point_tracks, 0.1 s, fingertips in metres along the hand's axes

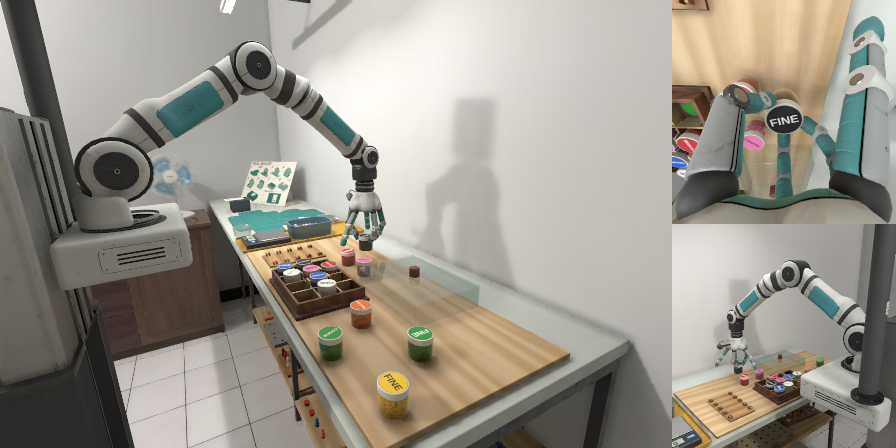R 97 40 1045, 4 97 25, 89 8 -45, 41, tips 0 -29 147, 101 -33 139, 16 23 147, -17 23 146, -100 -32 139. Base. Camera 1264, -4 -97 -25
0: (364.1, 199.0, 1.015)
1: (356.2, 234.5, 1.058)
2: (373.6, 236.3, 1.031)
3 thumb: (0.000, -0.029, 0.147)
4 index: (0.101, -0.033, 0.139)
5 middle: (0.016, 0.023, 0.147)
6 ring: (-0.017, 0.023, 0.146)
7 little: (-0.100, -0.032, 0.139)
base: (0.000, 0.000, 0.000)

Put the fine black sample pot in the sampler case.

0: (362.5, 193.5, 0.998)
1: (356.6, 230.0, 1.038)
2: (370.1, 231.2, 1.017)
3 thumb: (0.000, -0.017, 0.142)
4 index: (0.099, -0.032, 0.140)
5 middle: (0.010, 0.014, 0.143)
6 ring: (-0.012, 0.017, 0.143)
7 little: (-0.093, -0.030, 0.143)
